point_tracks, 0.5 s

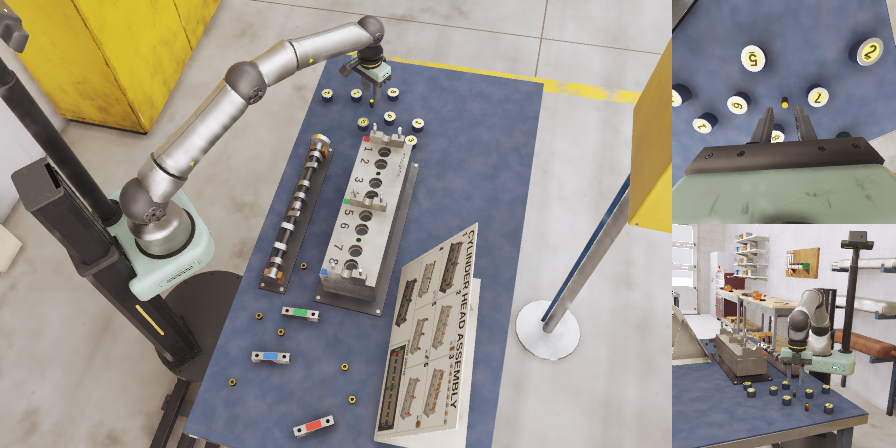R 102 -376 1712, 8 51 86, -69 -59 41, 30. Base. Camera 1347, -7 -50 -86
0: (369.6, 60.5, 1.609)
1: (377.0, 95.9, 1.702)
2: (364.5, 87.2, 1.723)
base: (0.000, 0.000, 0.000)

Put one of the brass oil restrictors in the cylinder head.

0: (369.3, 68.9, 1.637)
1: (376.6, 103.3, 1.730)
2: (364.4, 94.6, 1.750)
